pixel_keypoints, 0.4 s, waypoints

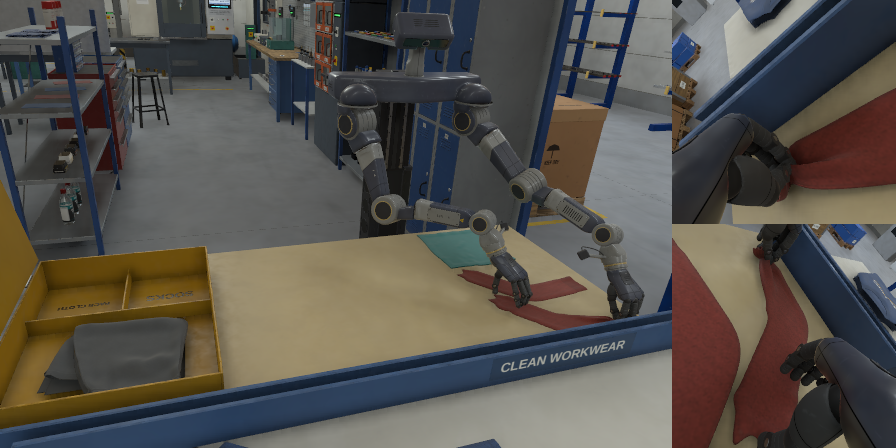R 514 213 1464, -4 91 42, 74 31 -60, 68, tips 15 5 124, 21 88 125, 4 88 125, -13 89 121, -28 91 109. L 797 267 1409, -4 91 41, -29 -41 87, 0, tips 16 -54 118, 21 -59 126, 3 -56 125, -12 -51 122, -28 -53 109. Base. Camera 809, 4 -91 -41

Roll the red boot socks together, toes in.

R680553498660599496685614500t500500500i500500500m500500500r500500500l500500500 L787584500t504479487i498525489m502510495r500500500l500500500
